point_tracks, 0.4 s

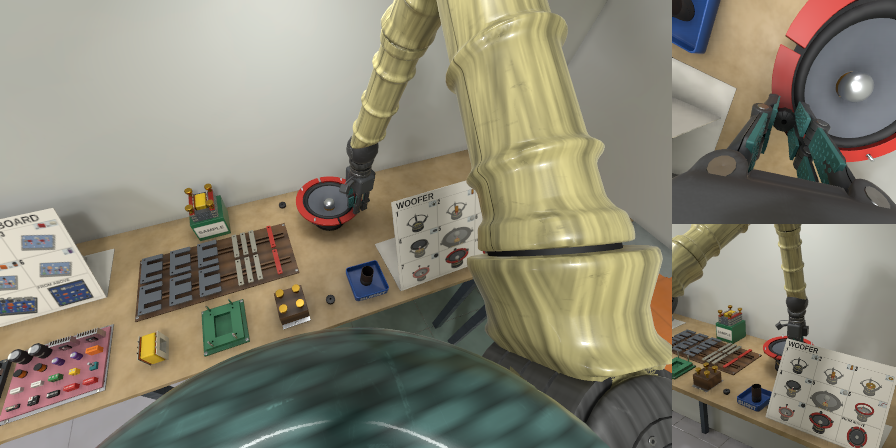R 72 -67 963, 0 61 79, -52 -68 52, 23. Base. Head -19 52. Camera 847, 0 -62 -79
0: (358.7, 176.9, 0.868)
1: (359.9, 207.3, 0.952)
2: (352.7, 199.1, 0.974)
base: (0.000, 0.000, 0.000)
head: (-0.334, 0.908)

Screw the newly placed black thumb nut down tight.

0: (358.4, 176.9, 0.867)
1: (358.6, 209.2, 0.946)
2: (353.5, 197.4, 0.978)
